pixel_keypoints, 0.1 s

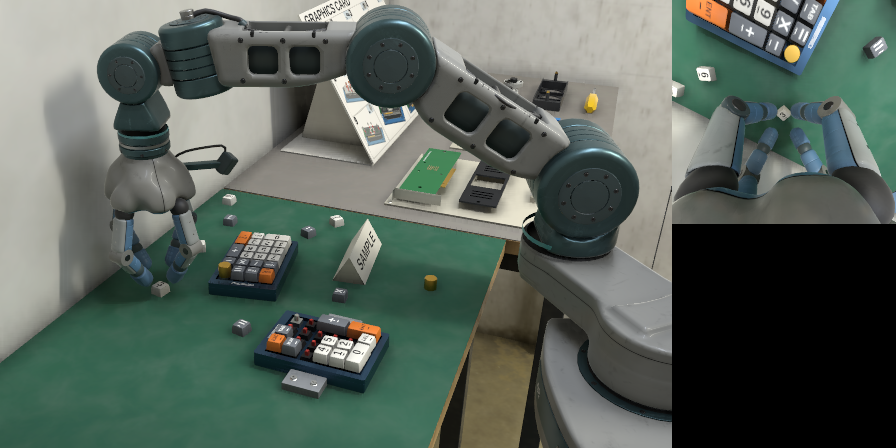R -231 53 951, -1 89 46, -50 39 -77, 32, tips 0 -26 157, 26 0 158, 0 26 157, -26 0 157. Base. Camera 530, 1 -89 -46

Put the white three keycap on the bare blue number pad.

R314451508336562505312585511t500504500i494500499m500496499r505500499 B500500500
